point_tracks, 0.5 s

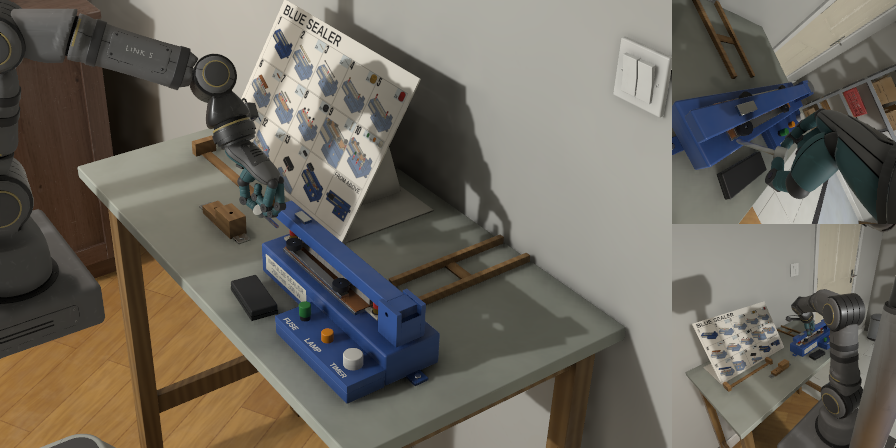R -115 -13 1662, -11 90 43, 75 35 -55, 6, tips 15 25 91, 15 50 92, 5 38 52. Base. Camera 1018, 0 -84 -54
0: (265.5, 140.7, 1.611)
1: (252.9, 211.4, 1.669)
2: (265.3, 217.5, 1.655)
3: (0.015, 0.025, 0.091)
4: (0.015, 0.050, 0.092)
5: (0.005, 0.038, 0.052)
base: (0.000, 0.000, 0.000)

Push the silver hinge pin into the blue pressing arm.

0: (272.1, 194.0, 1.484)
1: (280.9, 253.3, 1.571)
2: (289.7, 259.9, 1.559)
3: (0.016, 0.040, 0.083)
4: (0.018, 0.036, 0.083)
